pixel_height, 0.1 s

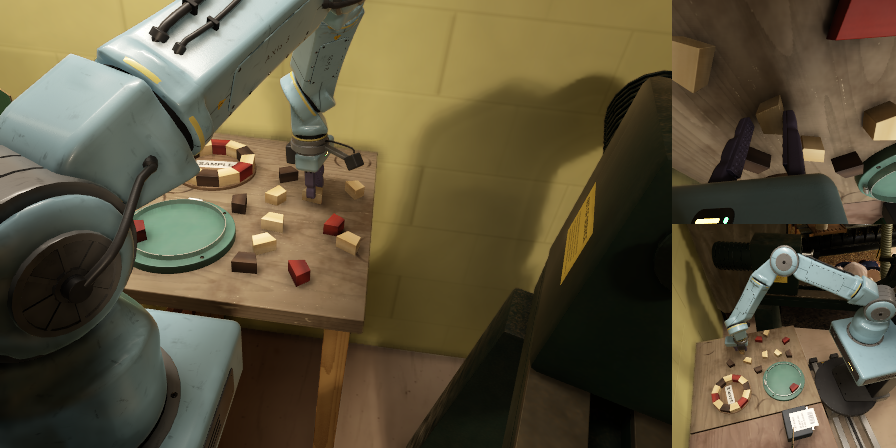R -7 486 789, 8 100 -2, -31 0 -95, 35. Camera 513, 5 58 81, 100 -8 0

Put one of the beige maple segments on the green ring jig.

R311190027500500500465
